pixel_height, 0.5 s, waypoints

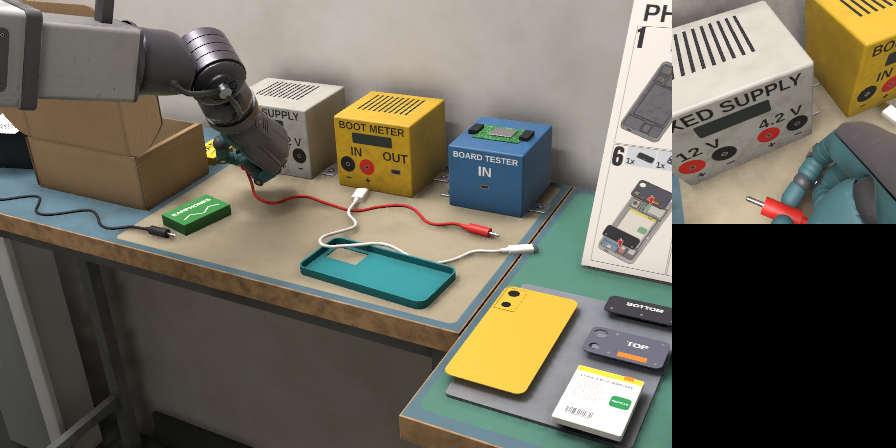R -168 465 1081, -49 75 45, 87 39 29, 0, tips 18 37 104, 19 59 104, 7 33 70, -8 29 65, -17 31 57. Base. Camera 505, -4 46 89, 100 8 0

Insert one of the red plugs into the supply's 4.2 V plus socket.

R243166042493539515501t500505497i501495497m500500500r500501499l501500501
